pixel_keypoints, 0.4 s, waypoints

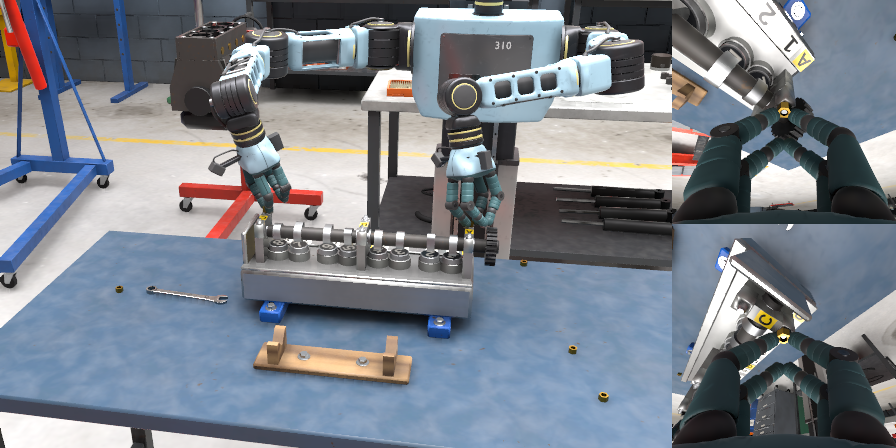R -119 -45 1378, 27 81 52, -48 -36 80, 8, tips 18 -12 131, 19 12 131, -19 6 128, -19 -7 128. L 255 -8 1293, 18 97 17, 81 -25 52, 7, tips 18 12 131, 19 -12 131, -19 -6 129, -19 6 129. Base. Camera 1516, -1 -91 -41

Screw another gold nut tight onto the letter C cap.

R419383496441463505428458502t500497500i500503500m500503500r500497500 L626394497643484509638494501t500504500i500497500m500497500r500503500 B500500500
